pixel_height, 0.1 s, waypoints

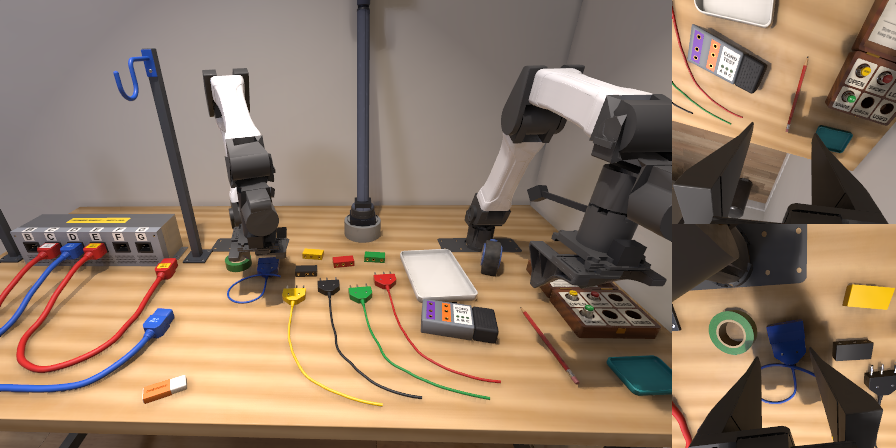R -176 428 686, -3 99 10, 99 2 11, 63. L 343 340 449, -7 100 -3, 100 7 5, 75. Camera 477, -1 46 89, 100 2 0

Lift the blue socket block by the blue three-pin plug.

R265259033500499500500
